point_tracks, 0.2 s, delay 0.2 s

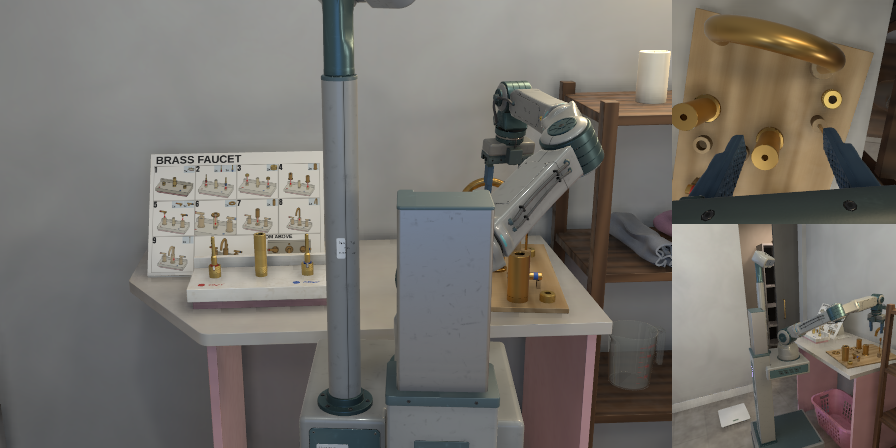R 393 -82 1995, -2 91 42, 98 -7 21, 67. Base. Camera 706, -2 -96 -29
0: (508.3, 139.6, 1.944)
1: (485.2, 189.2, 1.986)
2: (519.9, 186.9, 2.004)
base: (0.000, 0.000, 0.000)

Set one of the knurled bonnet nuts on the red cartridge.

0: (534.0, 156.1, 2.005)
1: (513.5, 205.8, 2.036)
2: (547.5, 203.3, 2.052)
